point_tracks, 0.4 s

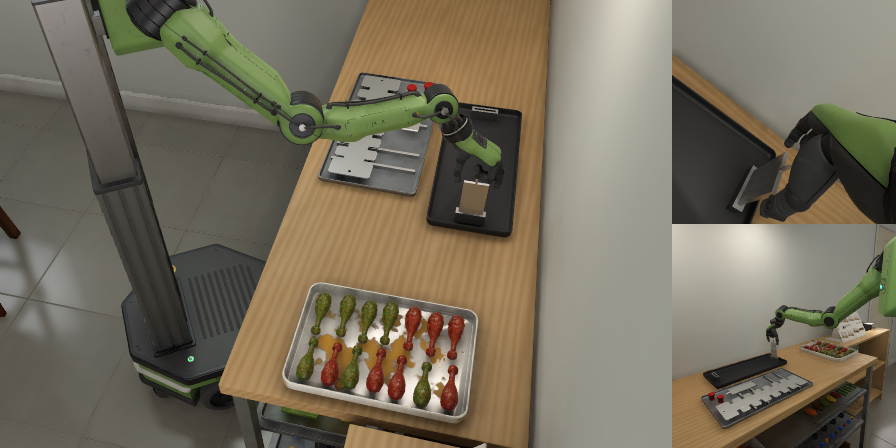R 317 -97 1516, -1 74 68, 97 16 -17, 49, tips 15 3 125, 15 90 125, 6 43 74, -10 40 66. Base. Camera 1200, -1 -67 -74
0: (485.2, 135.5, 1.435)
1: (461.4, 177.4, 1.522)
2: (492.4, 182.0, 1.511)
3: (0.015, 0.003, 0.125)
4: (0.015, 0.090, 0.125)
5: (0.006, 0.043, 0.074)
6: (-0.010, 0.040, 0.066)
base: (0.000, 0.000, 0.000)

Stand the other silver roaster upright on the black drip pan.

0: (488.7, 117.8, 1.401)
1: (464.0, 162.1, 1.487)
2: (496.1, 166.9, 1.475)
3: (0.016, 0.003, 0.125)
